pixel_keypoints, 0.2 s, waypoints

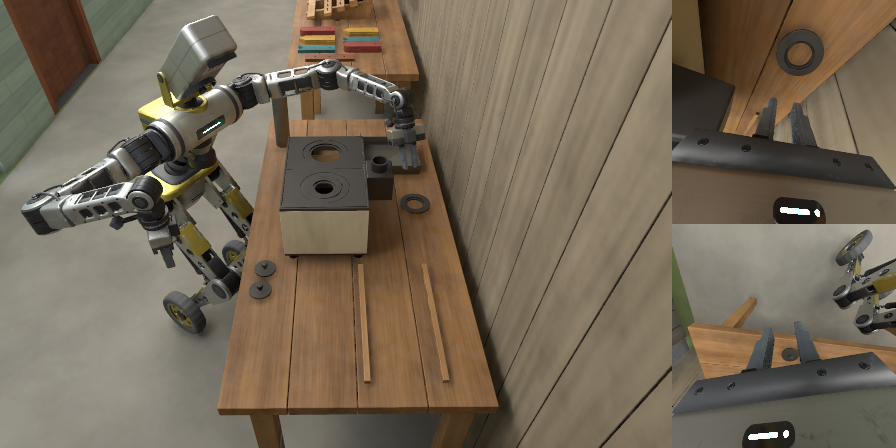R -417 84 1185, 1 73 68, -37 -63 68, 30. L 238 -192 1530, 17 93 32, 96 -23 17, 21. Base. Camera 1065, -1 -73 -68

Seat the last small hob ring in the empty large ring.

R321496500 L570379528580430526569434525 B500500500
